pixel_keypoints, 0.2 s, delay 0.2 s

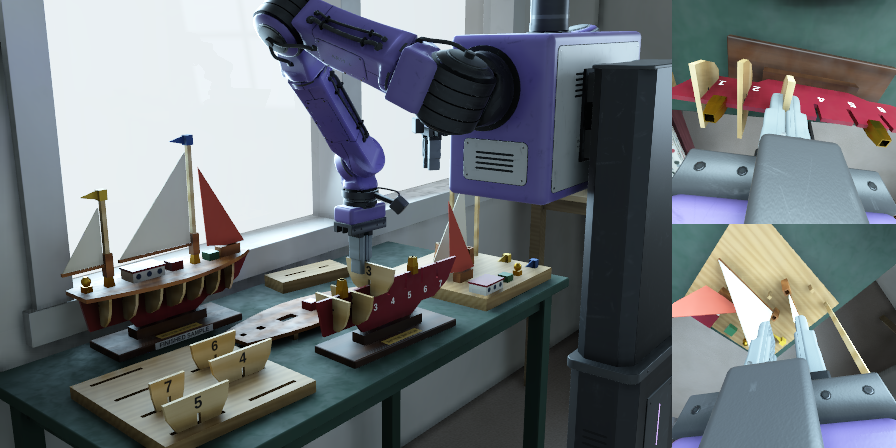R 232 -146 1891, 2 97 24, -23 -23 95, 24. L 48 81 1500, 2 97 23, 72 -17 67, 5. Base. Camera 598, -2 -97 -24

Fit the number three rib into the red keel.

R594336500597412500590407500 L523482502527570501520573504 B500500500
